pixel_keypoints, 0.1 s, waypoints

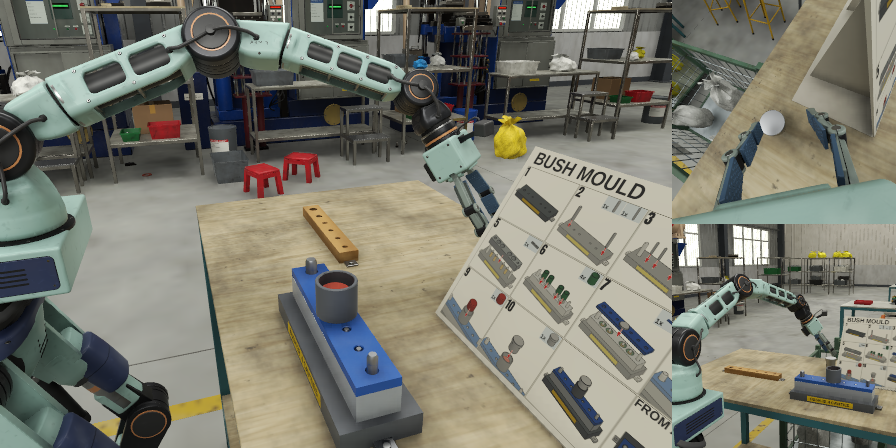R 284 10 845, 52 86 3, -50 33 -80, 78. Base. Camera 431, -1 -93 -38

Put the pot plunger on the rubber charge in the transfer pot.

R631424507668495512660524511 B500500500
